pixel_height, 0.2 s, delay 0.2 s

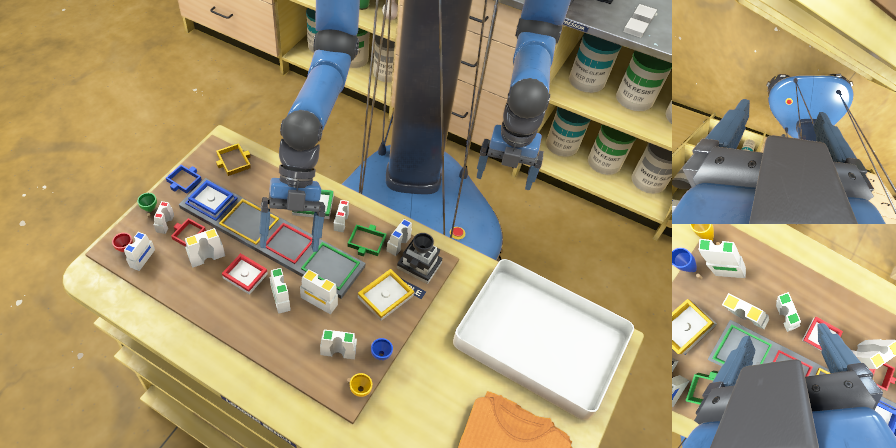R -95 1063 756, -13 81 -58, -98 -18 -5, 91. L 361 1081 942, 0 100 0, -95 0 31, 94. Base. Camera 1188, 0 80 60, 100 0 0

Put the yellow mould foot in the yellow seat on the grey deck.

R289241125 L504175107 B503508629
